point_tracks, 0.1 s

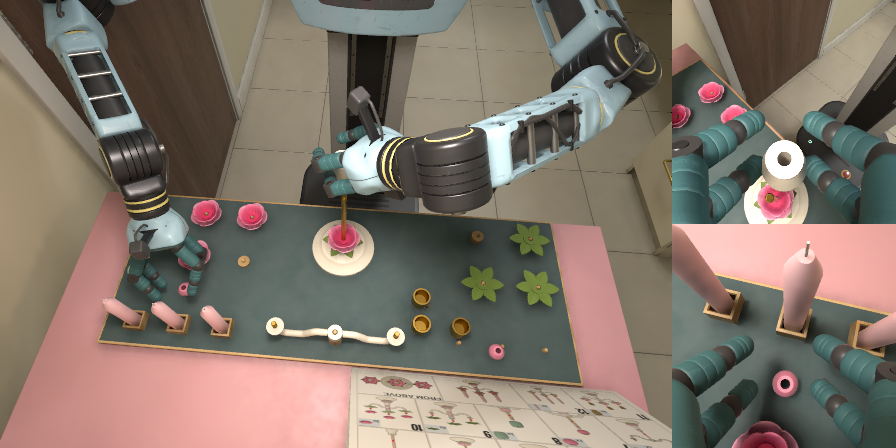R -264 100 664, 10 89 45, -99 15 -8, 40, tips 19 -28 131, 19 28 131, -19 28 131, -19 -28 131. L 3 -94 569, -49 -19 85, 76 -57 31, 25, tips 19 21 131, 19 -21 131, -19 -21 131, -19 21 131. Base. Camera 696, -1 -48 -87
0: (152.6, 218.8, 0.609)
1: (193.2, 280.6, 0.666)
2: (156.5, 286.5, 0.661)
3: (0.019, -0.028, 0.131)
4: (0.019, 0.028, 0.131)
5: (-0.019, 0.028, 0.131)
6: (-0.019, -0.028, 0.131)
10: (388.2, 161.8, 0.467)
11: (349.2, 148.1, 0.576)
12: (324.8, 164.6, 0.562)
13: (0.019, 0.021, 0.131)
14: (0.019, -0.021, 0.131)
15: (-0.019, -0.021, 0.131)
16: (-0.019, 0.021, 0.131)
base: (0.000, 0.000, 0.000)

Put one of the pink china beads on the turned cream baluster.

0: (156.1, 223.6, 0.620)
1: (195.6, 284.0, 0.677)
2: (159.7, 289.8, 0.672)
10: (390.7, 171.8, 0.462)
11: (350.9, 156.1, 0.571)
12: (326.3, 172.9, 0.557)
15: (-0.019, -0.006, 0.125)
16: (-0.019, 0.006, 0.126)
